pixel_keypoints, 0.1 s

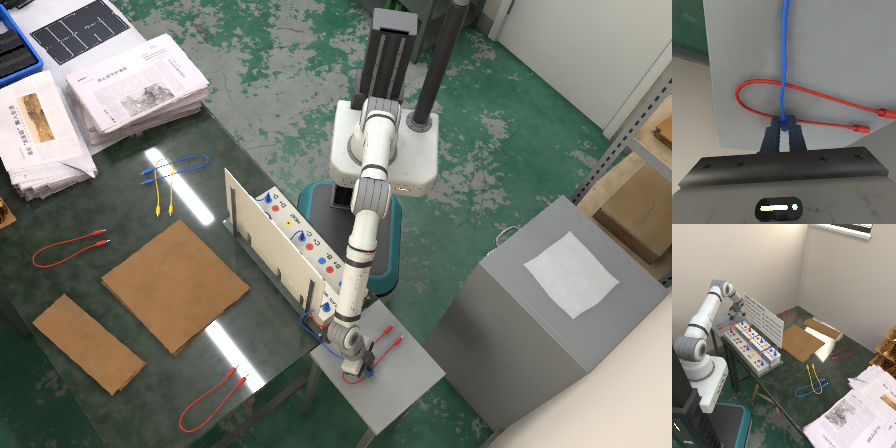R 92 430 1924, 32 61 72, 40 -78 48, 11. Base. Camera 1888, 10 -49 -87

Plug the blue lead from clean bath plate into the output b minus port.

R519686495529720496532711493 B500500500
